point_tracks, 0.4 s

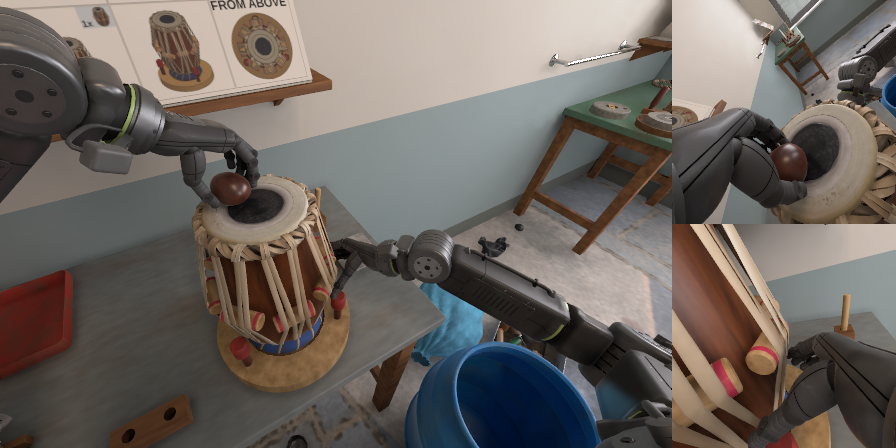R -21 95 550, -76 63 17, -37 -63 68, 81, tips 13 -10 103, 18 90 104, 3 90 105, -10 90 102, -24 88 86. L -136 -46 374, 10 65 75, -71 58 -41, 42, tips 12 -12 104, 17 -66 105, 3 -67 105, -10 -63 102, -23 -62 92. Base. Head -14 43. Camera 1292, 0 -73 -68
0: (372.8, 233.5, 0.530)
1: (333.8, 292.7, 0.516)
2: (315.7, 253.6, 0.584)
3: (0.013, -0.010, 0.103)
4: (0.018, 0.090, 0.104)
5: (0.003, 0.090, 0.105)
6: (-0.010, 0.090, 0.102)
7: (-0.024, 0.088, 0.086)
10: (187.3, 98.9, 0.284)
11: (211.0, 201.2, 0.362)
12: (251.2, 176.4, 0.387)
13: (0.012, -0.012, 0.104)
14: (0.017, -0.066, 0.105)
15: (0.003, -0.067, 0.105)
16: (-0.010, -0.063, 0.102)
17: (-0.023, -0.062, 0.092)
base: (0.000, 0.000, 0.000)
head: (-0.245, 0.748)

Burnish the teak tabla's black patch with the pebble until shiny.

0: (372.3, 233.5, 0.530)
1: (333.3, 292.8, 0.516)
2: (315.2, 253.6, 0.584)
4: (0.018, 0.089, 0.104)
5: (0.003, 0.089, 0.105)
7: (-0.023, 0.087, 0.086)
10: (208.9, 95.4, 0.299)
11: (231.6, 192.0, 0.378)
12: (260.3, 174.3, 0.398)
13: (0.015, -0.045, 0.094)
14: (0.016, -0.047, 0.101)
15: (0.004, -0.055, 0.102)
16: (-0.010, -0.059, 0.101)
